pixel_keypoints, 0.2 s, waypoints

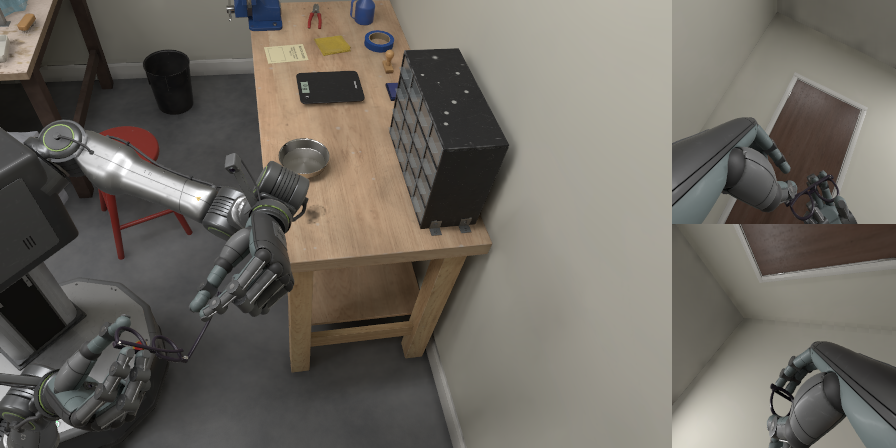R -258 148 627, 63 -76 -17, 50 56 -66, 39, tips 18 26 148, 28 82 150, 7 83 149, -12 51 66, -26 50 61. L -169 106 665, -65 69 -33, -62 -22 75, 4, tips 17 -40 149, 19 -71 150, 7 -52 88, -12 -48 79, -25 -46 71. Camera 1094, 6 -62 -78

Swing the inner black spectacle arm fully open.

R238779500286659492295697508t500511498i500496499m501495498r500500500l501500500 L424511465364616493372628488t500500500i499500500m500500500r500500500l500500500
